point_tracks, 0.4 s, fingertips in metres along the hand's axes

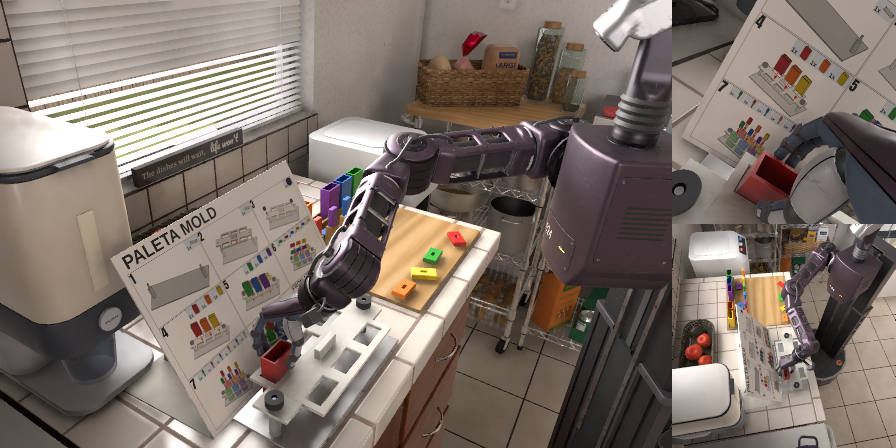R -90 199 782, -13 93 34, -85 -28 45, 38, tips 13 14 104, 20 64 105, 5 65 105, -8 34 52, -18 33 47. Base. Camera 643, 3 -88 -48
0: (283.1, 283.4, 0.741)
1: (291.2, 361.1, 0.769)
2: (261.0, 345.9, 0.795)
3 thumb: (0.013, 0.014, 0.104)
4 index: (0.020, 0.064, 0.105)
5 middle: (0.005, 0.065, 0.105)
6 ring: (-0.008, 0.034, 0.052)
7 little: (-0.018, 0.033, 0.047)
base: (0.000, 0.000, 0.000)

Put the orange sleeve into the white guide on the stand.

0: (283.0, 280.1, 0.739)
1: (291.3, 358.3, 0.767)
2: (260.7, 343.0, 0.793)
3 thumb: (0.013, 0.013, 0.104)
6 ring: (-0.008, 0.034, 0.056)
7 little: (-0.017, 0.033, 0.050)
